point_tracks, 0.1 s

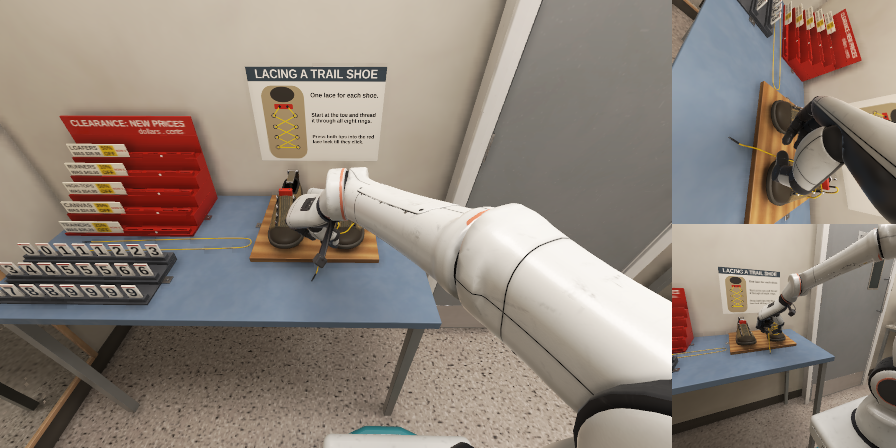R -41 42 717, 24 45 86, -86 -31 40, 3, tips 24 49 155, 25 85 157, 9 62 105, -14 57 94, -30 56 84. Base. Camera 587, 0 -78 -63
0: (304.6, 217.8, 0.614)
1: (323.4, 240.3, 0.713)
2: (316.1, 237.4, 0.722)
3: (0.024, 0.049, 0.155)
4: (0.025, 0.085, 0.157)
5: (0.009, 0.062, 0.105)
6: (-0.014, 0.057, 0.094)
7: (-0.030, 0.056, 0.084)
base: (0.000, 0.000, 0.000)

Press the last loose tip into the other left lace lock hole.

0: (308.5, 221.2, 0.615)
1: (321.4, 248.9, 0.708)
2: (313.7, 246.0, 0.716)
6: (-0.014, 0.057, 0.093)
